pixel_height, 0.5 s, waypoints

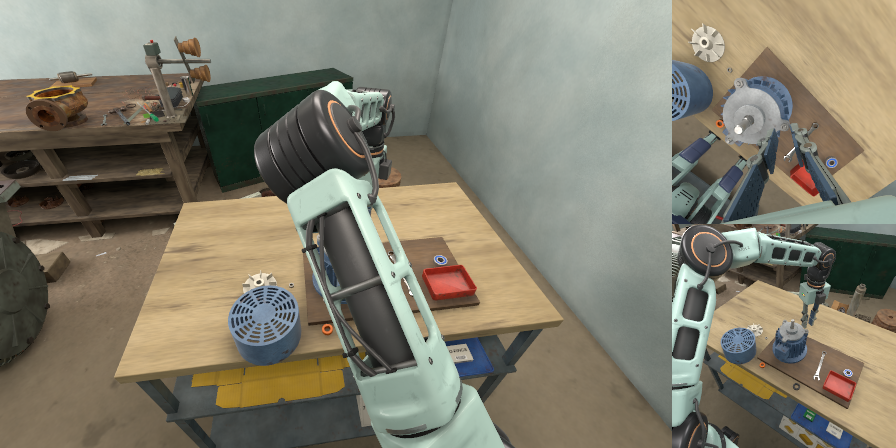R 72 500 615, 0 100 -1, 38 1 93, 24. Base. Head -7 40. Camera 709, 0 65 76, 100 0 0

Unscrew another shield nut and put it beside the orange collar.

R363226173500501499500 E500499
